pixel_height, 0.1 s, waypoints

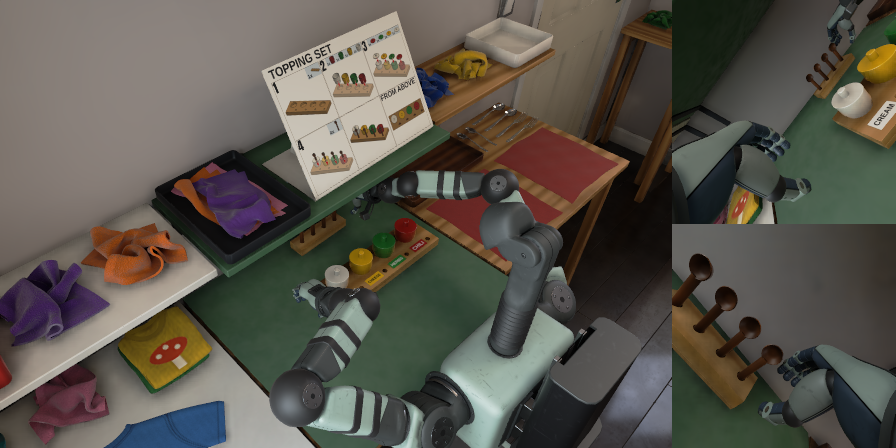R 20 1093 1243, -24 94 23, -69 -34 65, 42, tips 12 12 104, 17 66 105, 4 66 105, -11 67 102. L -62 1031 819, -15 97 21, 59 26 -77, 45, tips 13 -11 105, 18 -68 105, 3 -68 105, -10 -69 102. Base. Camera 1165, -1 69 73, 100 1 0

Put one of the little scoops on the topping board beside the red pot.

R344203070499500500501t500500500i500499500m500499500r500499500 L313304134500500500501t500501500i500500500m500499500r500500500 B500500500
